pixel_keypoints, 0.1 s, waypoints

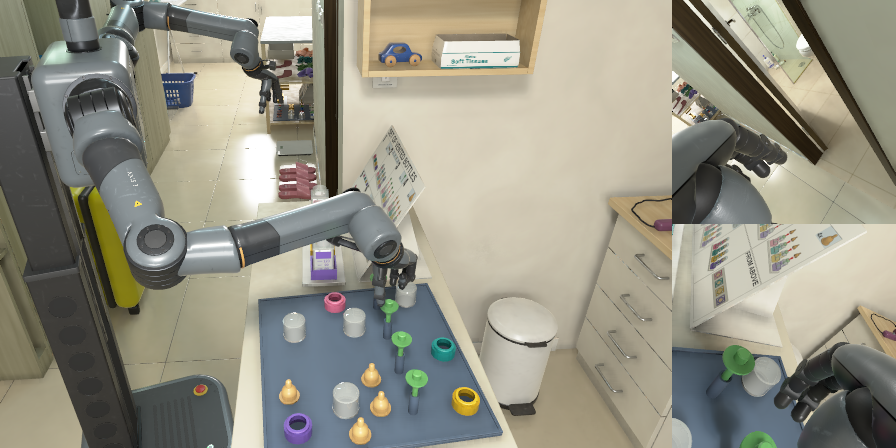R 111 136 1054, 0 86 51, 54 -43 72, 55, tips 17 11 124, 27 82 125, 6 82 125, -13 40 67. L -215 -389 1664, 0 86 51, -35 48 -81, 96, tips 17 13 122, 29 -106 123, 6 -107 125, -18 -107 121. Camera 1627, 0 -86 -51

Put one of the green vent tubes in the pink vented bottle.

R555526502545611506559587498t500505500i500494500m500494500r500500500 L431265500425328500441313500
